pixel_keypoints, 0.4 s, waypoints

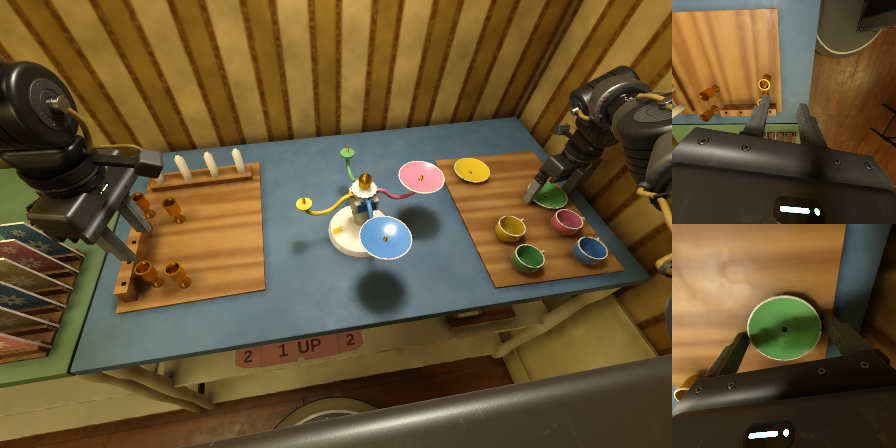R 542 -78 797, 0 60 80, 96 -23 17, 106. L -288 22 441, 0 60 80, -8 80 -59, 38. Base. Camera 1378, 0 -60 -80

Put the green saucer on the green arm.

R738399499692460502725446497 L239432498286548500305497499 B500500500
